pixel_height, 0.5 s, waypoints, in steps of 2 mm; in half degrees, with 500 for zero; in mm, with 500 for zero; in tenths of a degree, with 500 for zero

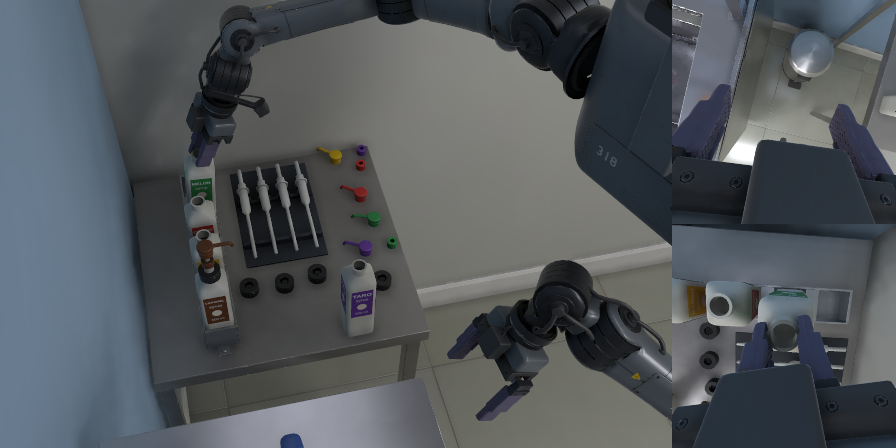R -260 1226 1155, -35 93 -8, -44 -8 89, 27. L 202 1119 603, -47 87 -16, -31 0 95, 94. Base. Camera 2243, 0 78 62, 100 0 0

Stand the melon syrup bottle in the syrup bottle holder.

R201156505500500500474 L472381562 B500500500
